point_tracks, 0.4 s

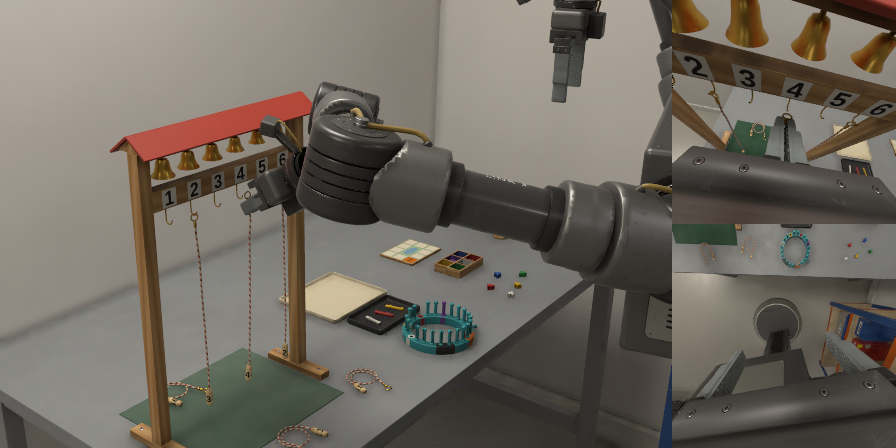R 357 -213 1360, 0 93 36, 42 -33 85, 110. L -131 -29 1373, -63 34 70, 64 -28 72, 3. Base. Camera 835, 0 -93 -36
0: (574.0, 5.9, 1.317)
1: (557.7, 93.8, 1.305)
2: (574.0, 77.3, 1.416)
10: (297.4, 175.6, 1.290)
11: (256.1, 202.5, 1.381)
12: (245.7, 206.4, 1.365)
base: (0.000, 0.000, 0.000)

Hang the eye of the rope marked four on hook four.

0: (573.8, 5.9, 1.317)
1: (557.5, 93.9, 1.306)
2: (573.8, 77.3, 1.416)
10: (291.4, 177.0, 1.298)
11: (250.1, 203.8, 1.389)
12: (241.1, 207.2, 1.375)
